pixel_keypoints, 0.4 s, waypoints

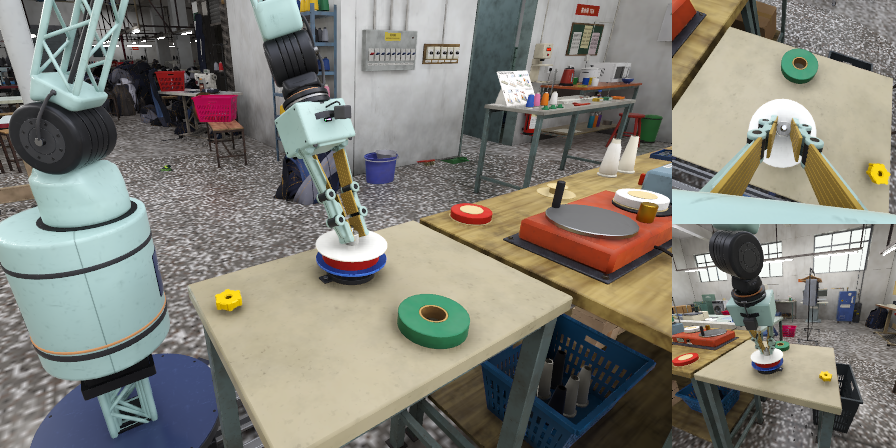R 29 7 740, 34 94 4, -72 28 -63, 26. Camera 402, 0 -92 -40

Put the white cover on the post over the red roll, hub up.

R493415501527496509500511489
